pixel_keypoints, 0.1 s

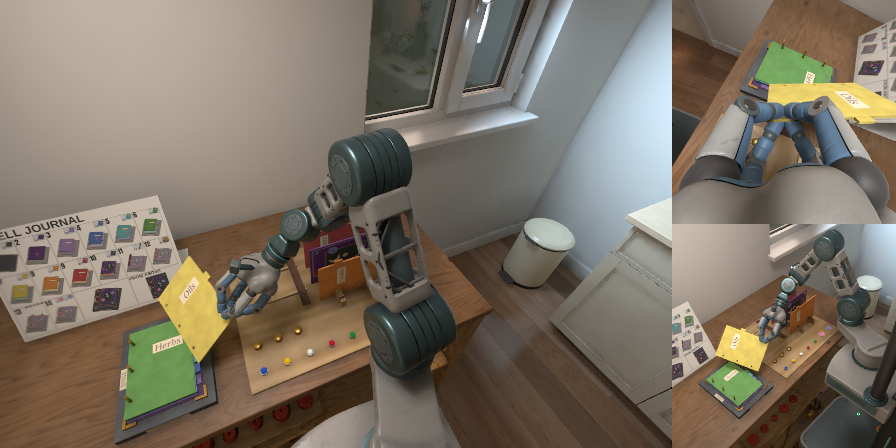R -247 197 705, -66 74 16, -17 -35 92, 5, tips 0 -11 156, 11 0 156, 0 12 156, -12 0 156. Base. Camera 796, 0 -73 -69

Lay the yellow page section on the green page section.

R421606463380659460383652454t500521487i467500475m499467475r534500474 B500500500
